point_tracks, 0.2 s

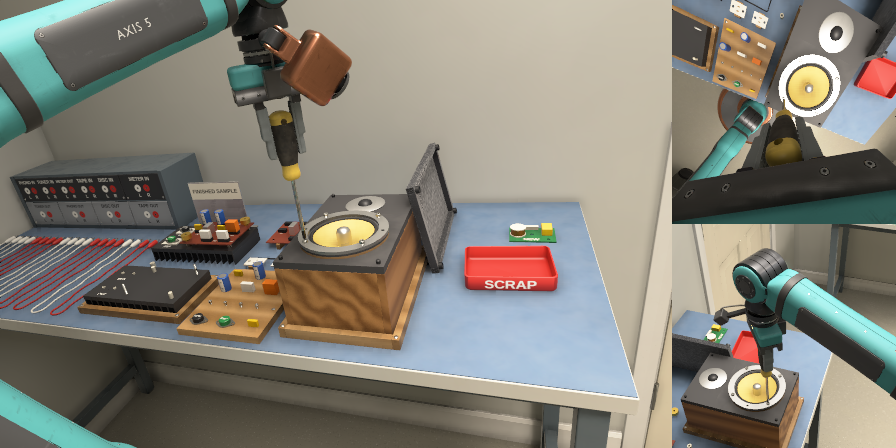R -73 -112 662, 15 89 42, 94 -26 21, 32. Camera 476, -15 -90 -42
0: (267.3, 60.5, 0.611)
1: (267.7, 150.4, 0.657)
2: (302.3, 142.4, 0.667)

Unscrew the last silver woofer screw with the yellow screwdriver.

0: (268.5, 64.9, 0.614)
1: (271.7, 152.6, 0.665)
2: (300.3, 147.9, 0.664)
